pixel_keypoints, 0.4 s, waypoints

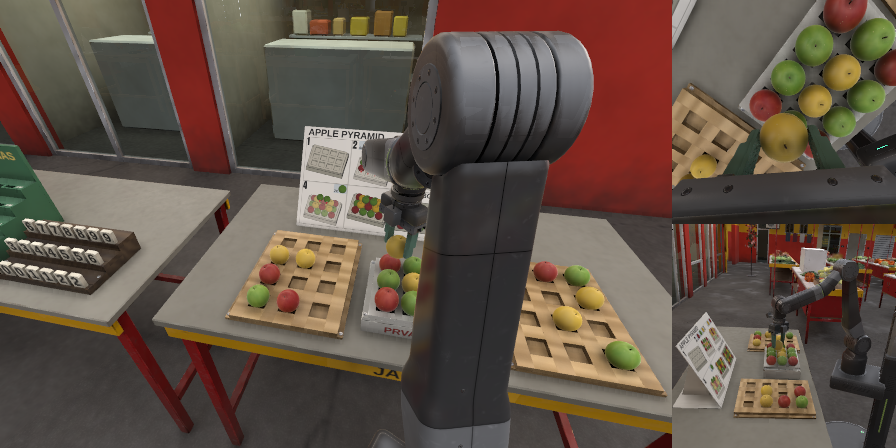R 146 49 742, -2 81 59, 55 50 -67, 55. Base. Camera 626, 0 -81 -59

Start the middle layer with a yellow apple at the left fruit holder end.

R577466500559519497579543503 B500500500
